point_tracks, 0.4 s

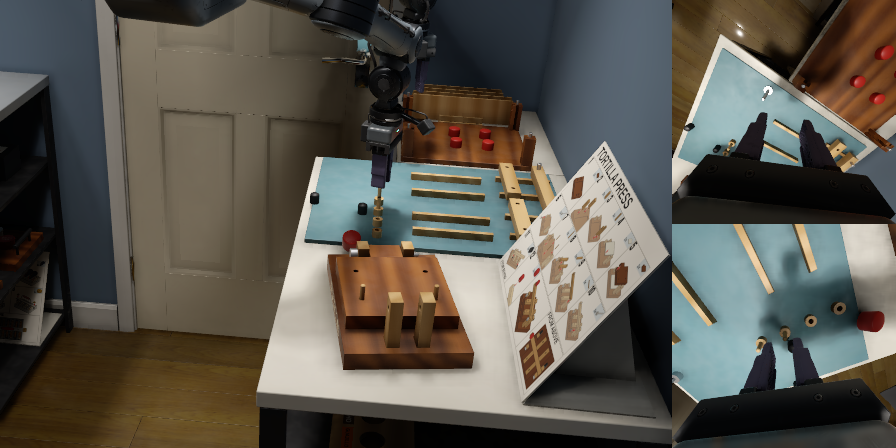R 92 -93 1694, -6 89 45, -33 41 -85, 27. L 166 -314 1898, -6 89 45, 94 -11 33, 46. Base. Camera 759, 5 -89 -45
0: (384.8, 121.8, 1.640)
1: (383.2, 173.4, 1.714)
2: (376.7, 181.6, 1.674)
10: (412.5, 33.5, 1.845)
11: (420.5, 85.0, 1.909)
12: (394.1, 86.4, 1.888)
base: (0.000, 0.000, 0.000)

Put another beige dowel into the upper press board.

0: (384.5, 125.0, 1.641)
1: (383.0, 176.4, 1.715)
2: (376.5, 184.7, 1.675)
10: (412.4, 33.5, 1.845)
11: (420.4, 84.9, 1.909)
12: (394.0, 86.4, 1.887)
